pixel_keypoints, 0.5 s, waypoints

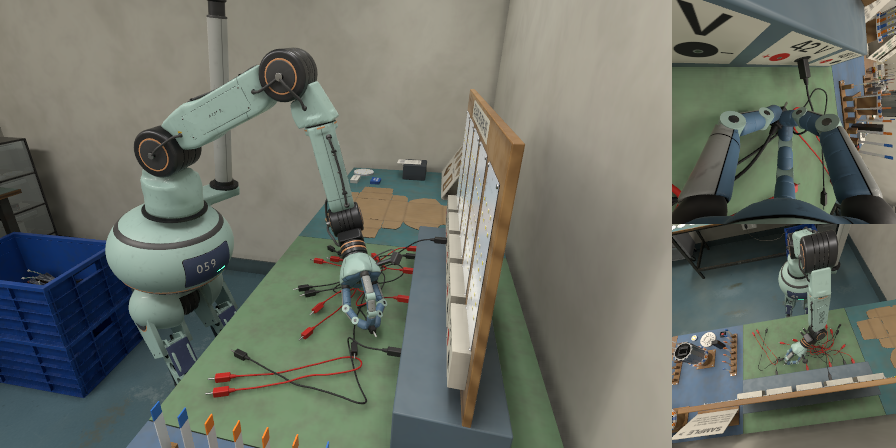R 73 203 794, 20 85 -48, -78 -16 -60, 2, tips 0 -11 145, 2 2 141, -11 8 146. Base. Camera 556, -1 -92 -40

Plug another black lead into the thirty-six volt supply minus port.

R512559507544624524536627506t500522486i485491487m525478478 B500499500
